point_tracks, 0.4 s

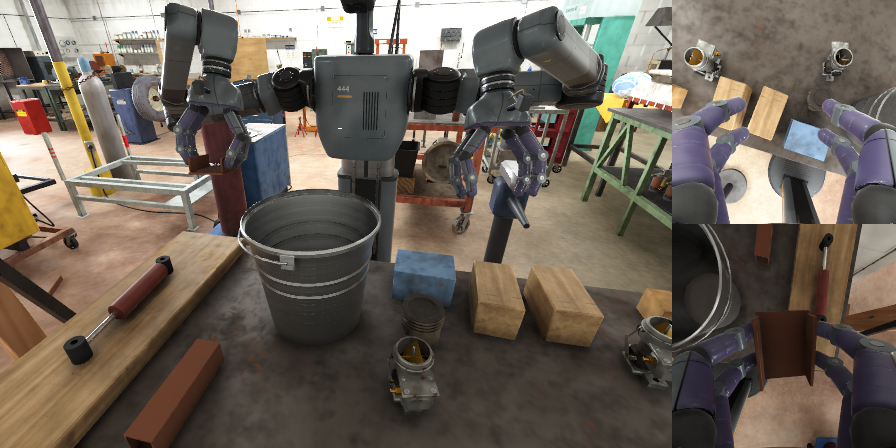R -281 -147 753, -11 98 19, -99 -12 2, 69, tips 22 -43 176, 22 46 176, -22 46 176, -22 -43 175. L 310 -69 638, 2 100 6, -100 2 -5, 96, tips 22 58 176, 22 -58 176, -22 -58 176, -22 58 176. Camera 558, -1 -88 -48
0: (214.5, 103.8, 0.730)
1: (231.5, 160.8, 0.752)
2: (192.9, 156.3, 0.753)
3: (0.022, -0.043, 0.176)
4: (0.022, 0.046, 0.176)
5: (-0.022, 0.046, 0.176)
6: (-0.022, -0.043, 0.175)
10: (495.7, 124.4, 0.631)
11: (465.6, 187.8, 0.635)
12: (523.9, 186.9, 0.641)
13: (0.022, 0.058, 0.176)
14: (0.022, -0.058, 0.176)
15: (-0.022, -0.058, 0.176)
16: (-0.022, 0.058, 0.176)

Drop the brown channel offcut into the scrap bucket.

0: (228.7, 83.4, 0.685)
1: (244.4, 144.0, 0.707)
2: (210.3, 141.0, 0.709)
3: (0.022, -0.011, 0.166)
4: (0.022, -0.004, 0.159)
5: (-0.022, -0.004, 0.159)
6: (-0.022, 0.003, 0.160)
10: (496.2, 124.8, 0.631)
11: (465.9, 188.1, 0.635)
12: (524.3, 187.3, 0.641)
